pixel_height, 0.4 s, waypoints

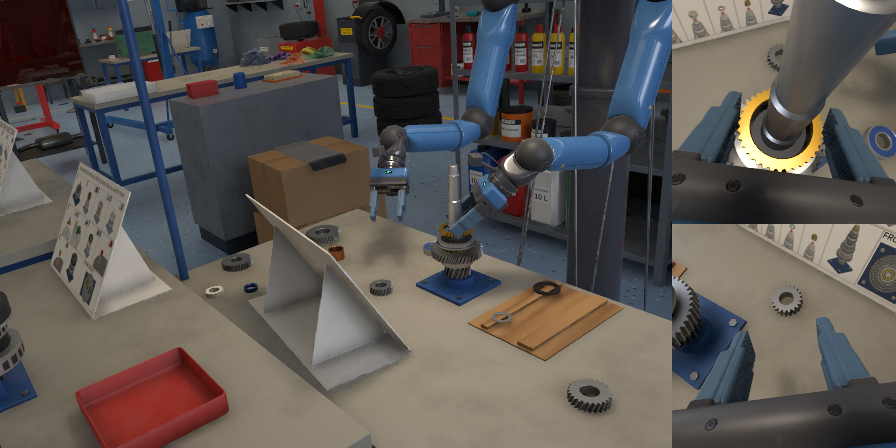R 65 550 1405, -19 64 -74, -97 0 25, 57. L 210 535 1274, -76 64 7, 8 0 100, 74. Base. Camera 695, -4 37 93, 99 11 0

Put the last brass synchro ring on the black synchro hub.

R386214145 L454225152500500500489 B500500500
